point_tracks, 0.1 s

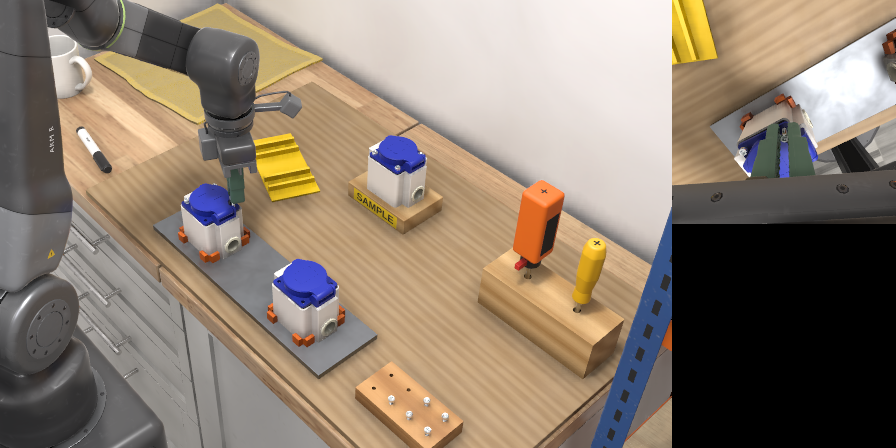R -148 -48 1353, -1 74 67, 28 64 -71, 7. Base. Camera 991, 1 -74 -67
0: (229.7, 124.5, 1.273)
1: (233.2, 184.8, 1.363)
2: (237.0, 196.2, 1.343)
base: (0.000, 0.000, 0.000)

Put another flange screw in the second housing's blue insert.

0: (230.1, 128.6, 1.278)
1: (233.7, 188.9, 1.367)
2: (237.1, 199.2, 1.349)
